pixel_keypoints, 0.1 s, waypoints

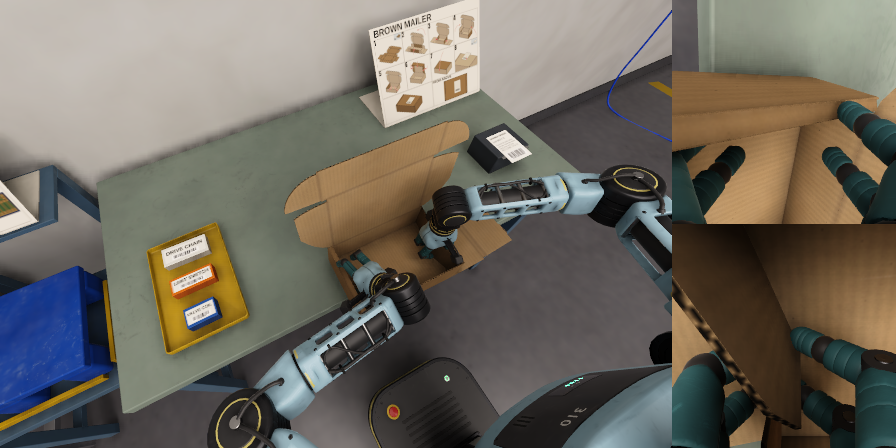R 258 66 815, 9 46 88, -94 34 -8, 0, tips 18 -3 128, 19 11 127, -19 1 128, -19 -12 130. L 46 122 725, -33 -2 94, -48 -86 -19, 67, tips 19 43 130, 19 -40 131, -19 -37 131, -19 37 131. Base. Camera 1561, -3 -50 -87

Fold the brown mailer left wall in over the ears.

R602508511597536509590539508t501510495i500491497m500484491r500524489 L538588513511558518524594508t499495501i500503500m500504500r500496500 B500500500
